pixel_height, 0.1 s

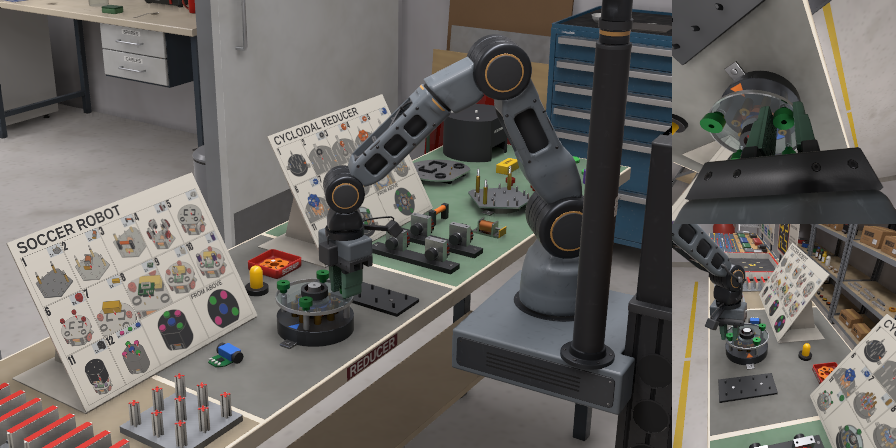R 6 806 1705, 1 100 0, 59 -1 -81, 24. Base. Camera 899, -1 37 93, 100 2 0

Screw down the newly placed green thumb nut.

R344285093500534500494 B500500500
